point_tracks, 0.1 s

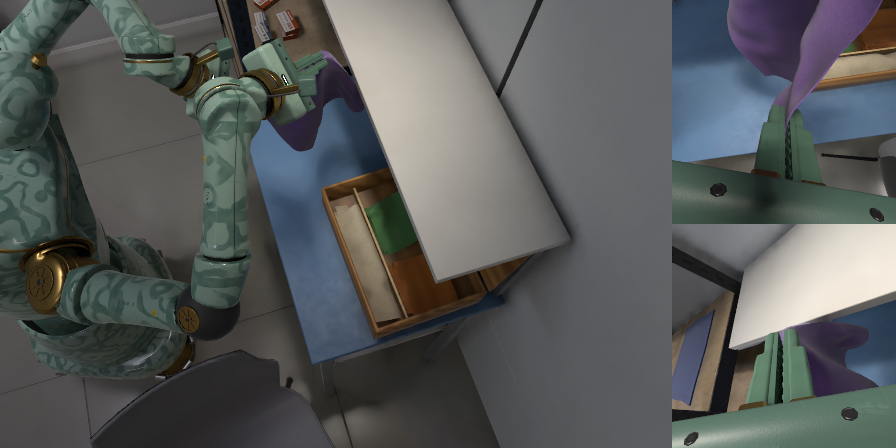R -30 -255 870, 55 -52 66, 46 84 28, 2. L -153 -203 993, 62 26 74, -1 95 -32, 2. Base. Camera 1144, 0 -40 -92
0: (267.8, 88.3, 0.791)
1: (312.4, 54.6, 0.867)
2: (319.1, 67.7, 0.873)
10: (195.8, 80.1, 0.904)
11: (249.3, 115.6, 0.989)
12: (250.1, 104.9, 0.996)
base: (0.000, 0.000, 0.000)

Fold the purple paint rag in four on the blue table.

0: (271.6, 93.8, 0.809)
1: (311.0, 58.1, 0.885)
2: (316.8, 70.6, 0.893)
10: (190.4, 78.4, 0.904)
11: (241.2, 114.9, 0.995)
12: (241.5, 104.4, 1.002)
